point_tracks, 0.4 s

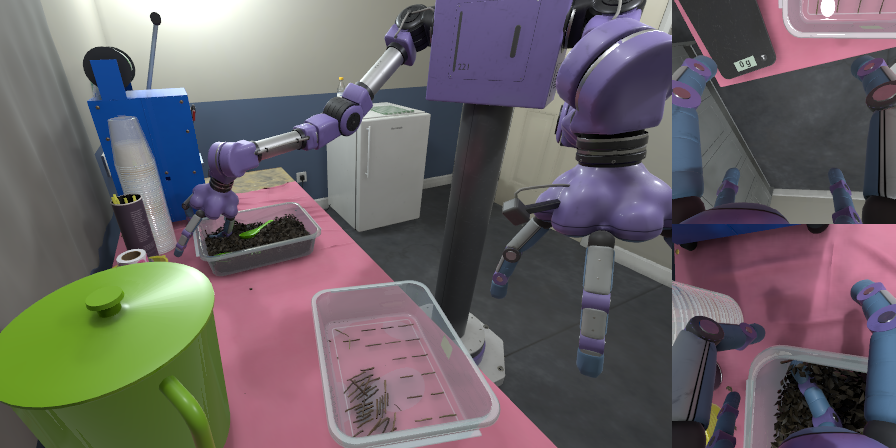R -389 26 1023, -43 71 55, 83 55 -5, 48, tips 0 -45 179, 110 0 179, 0 23 178, -109 0 179. L 323 101 429, 15 94 32, -79 -8 60, 195, tips 0 110 179, 110 0 179, 0 -110 179, -110 0 179. Camera 1276, -1 -89 -46
0: (214.0, 201.7, 0.957)
1: (195.1, 225.4, 1.025)
2: (213.8, 238.1, 1.022)
3: (0.000, -0.045, 0.179)
4: (0.110, 0.000, 0.179)
5: (0.000, 0.023, 0.178)
6: (-0.109, 0.000, 0.179)
10: (602.4, 212.7, 0.391)
11: (500.0, 287.2, 0.494)
12: (719.9, 325.7, 0.364)
13: (0.000, 0.110, 0.179)
14: (0.110, 0.000, 0.179)
15: (0.000, -0.110, 0.179)
16: (-0.110, 0.000, 0.179)

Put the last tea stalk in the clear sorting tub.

0: (213.0, 199.7, 0.954)
1: (194.2, 223.6, 1.023)
2: (212.8, 236.2, 1.019)
5: (0.001, 0.023, 0.178)
6: (-0.110, 0.000, 0.179)
10: (602.4, 212.7, 0.392)
11: (500.0, 287.2, 0.494)
12: (719.8, 325.6, 0.364)
